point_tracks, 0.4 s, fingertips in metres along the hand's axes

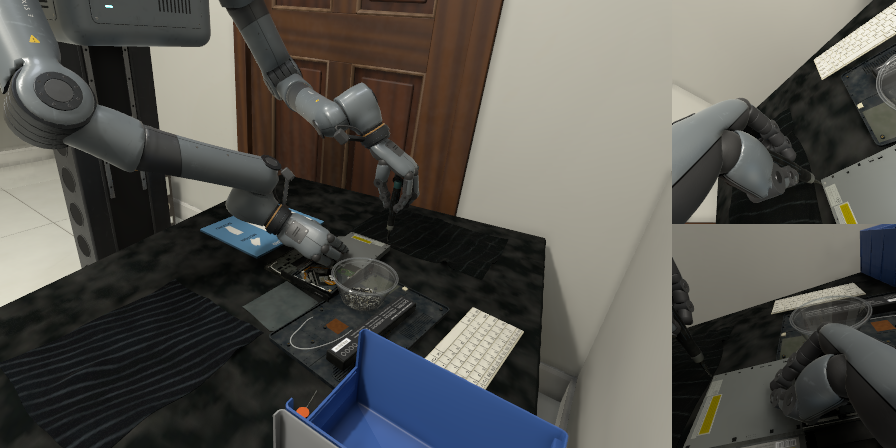R 10 57 863, 59 40 70, 58 39 -72, 0, tips 17 38 122, 24 49 125, 6 44 71, -13 40 63. L 125 -45 879, -4 86 50, -90 -24 35, 8, tips 16 -34 123, 24 -57 124, 6 -59 124, -14 -43 56. Base. Camera 960, 7 -90 -44
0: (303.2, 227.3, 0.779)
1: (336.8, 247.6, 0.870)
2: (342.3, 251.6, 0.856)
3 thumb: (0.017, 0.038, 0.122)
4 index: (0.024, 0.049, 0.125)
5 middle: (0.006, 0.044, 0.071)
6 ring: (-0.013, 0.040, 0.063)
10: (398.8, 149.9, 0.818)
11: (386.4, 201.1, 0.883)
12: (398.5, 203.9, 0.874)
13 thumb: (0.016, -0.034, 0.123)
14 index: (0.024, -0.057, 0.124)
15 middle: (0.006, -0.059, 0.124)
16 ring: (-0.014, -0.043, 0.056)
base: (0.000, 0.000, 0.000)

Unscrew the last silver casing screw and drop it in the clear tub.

0: (303.1, 228.5, 0.780)
1: (336.5, 248.9, 0.871)
2: (342.0, 253.0, 0.856)
3 thumb: (0.016, 0.039, 0.122)
4 index: (0.024, 0.051, 0.125)
5 middle: (0.006, 0.044, 0.072)
10: (398.6, 147.9, 0.827)
11: (390.9, 200.0, 0.889)
12: (395.1, 203.5, 0.872)
13 thumb: (0.022, -0.069, 0.106)
14 index: (0.023, -0.039, 0.116)
15 middle: (0.006, -0.041, 0.115)
16 ring: (-0.013, -0.042, 0.057)
